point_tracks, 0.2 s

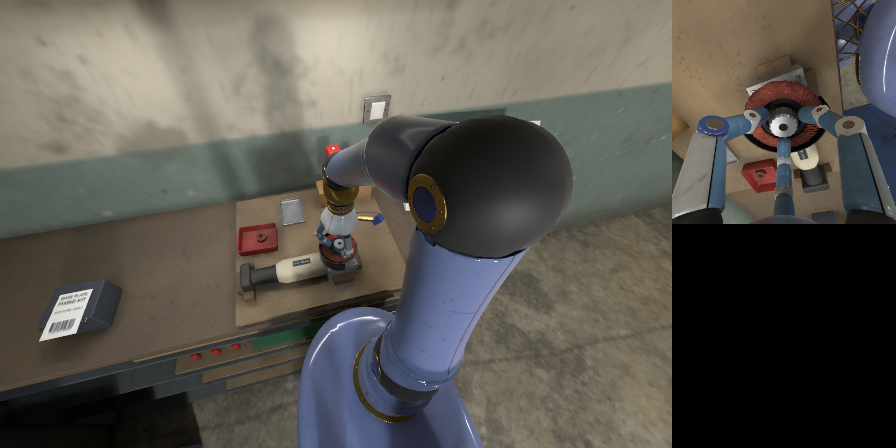R 8 53 677, -1 62 78, -58 63 -51, 40, tips 0 -28 146, 24 14 147, -24 14 147. Base. Head -14 52. Camera 697, 0 -62 -78
0: (339.0, 213.8, 0.583)
1: (344.3, 235.3, 0.692)
2: (331.5, 250.2, 0.662)
3: (0.000, -0.028, 0.146)
4: (0.024, 0.014, 0.147)
5: (-0.024, 0.014, 0.147)
base: (0.000, 0.000, 0.000)
head: (-0.250, 0.901)

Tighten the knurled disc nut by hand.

0: (338.9, 213.5, 0.583)
1: (339.3, 233.8, 0.695)
2: (336.6, 251.7, 0.659)
3: (0.000, -0.028, 0.147)
4: (0.023, 0.013, 0.147)
5: (-0.023, 0.013, 0.147)
head: (-0.252, 0.900)
